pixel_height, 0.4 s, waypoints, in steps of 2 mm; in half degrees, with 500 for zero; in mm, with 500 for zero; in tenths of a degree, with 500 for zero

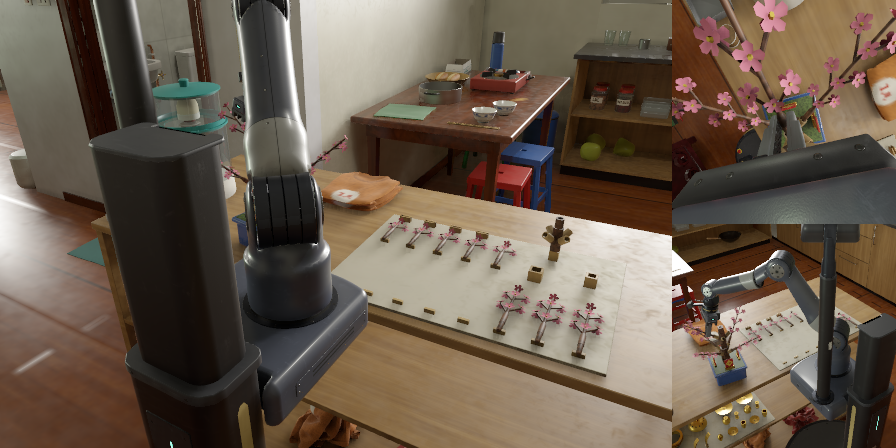R -226 410 1323, -19 97 17, 66 0 75, 10. Base. Camera 1449, -1 44 90, 100 3 0

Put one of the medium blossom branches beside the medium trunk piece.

R252140519500501500490 B500500500
